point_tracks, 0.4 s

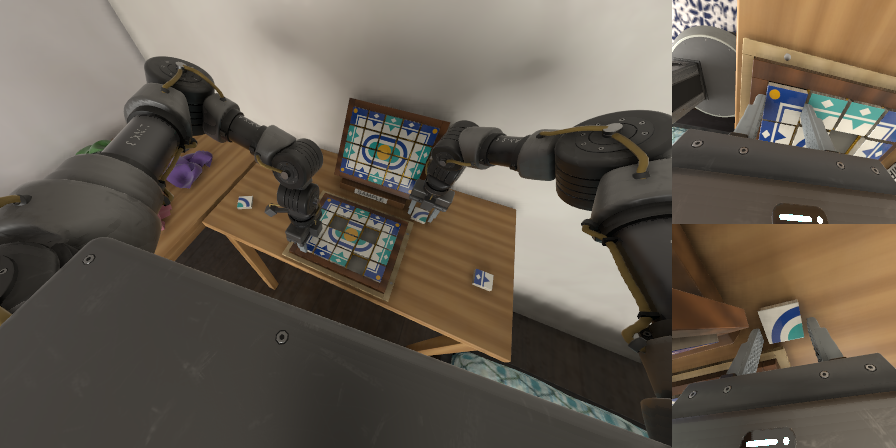R 280 -33 739, 0 54 84, 88 40 -26, 58. L -83 50 668, 0 54 84, 42 -76 49, 47. Base. Camera 1410, 0 -53 -84
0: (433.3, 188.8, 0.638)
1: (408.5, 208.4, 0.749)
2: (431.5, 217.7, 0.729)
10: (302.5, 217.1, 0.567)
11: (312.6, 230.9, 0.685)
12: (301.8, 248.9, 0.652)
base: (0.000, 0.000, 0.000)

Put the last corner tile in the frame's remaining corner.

0: (433.1, 189.3, 0.639)
1: (410.8, 209.8, 0.748)
2: (428.8, 216.9, 0.733)
10: (302.5, 217.7, 0.567)
11: (313.4, 229.6, 0.688)
12: (300.9, 250.6, 0.650)
